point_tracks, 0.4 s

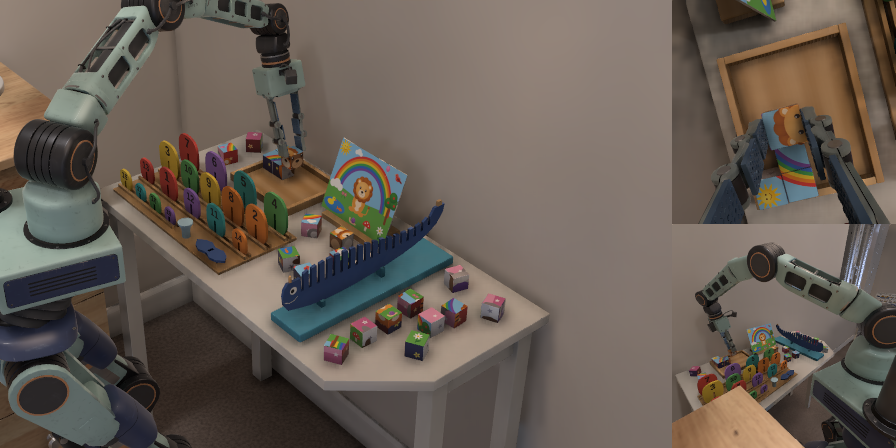R -99 -177 2449, 16 92 35, -77 34 -54, 35. Base. Camera 1312, 1 -83 -55
0: (280.6, 90.9, 2.407)
1: (299.9, 139.5, 2.464)
2: (280.2, 146.9, 2.434)
base: (0.000, 0.000, 0.000)

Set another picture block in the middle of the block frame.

0: (280.5, 92.1, 2.409)
1: (298.0, 141.2, 2.464)
2: (281.9, 147.4, 2.439)
